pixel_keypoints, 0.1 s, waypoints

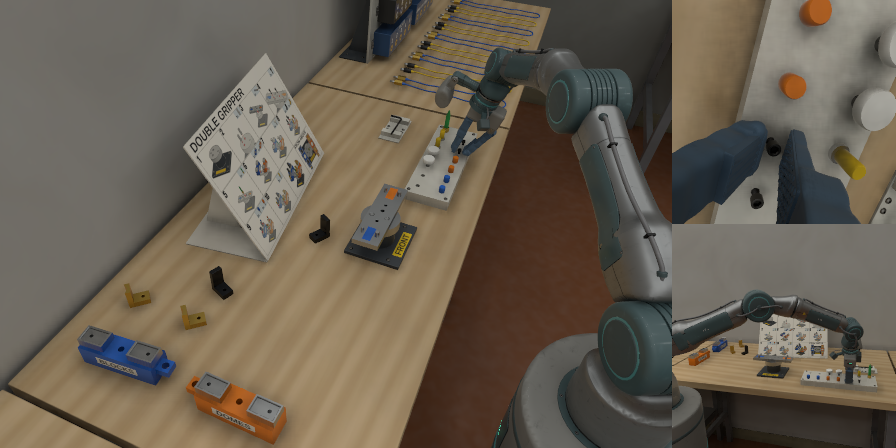R 321 -202 1416, -28 64 72, -88 -48 8, 14. Base. Camera 1695, 3 -74 -67

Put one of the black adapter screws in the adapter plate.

R640334503626392503614383503
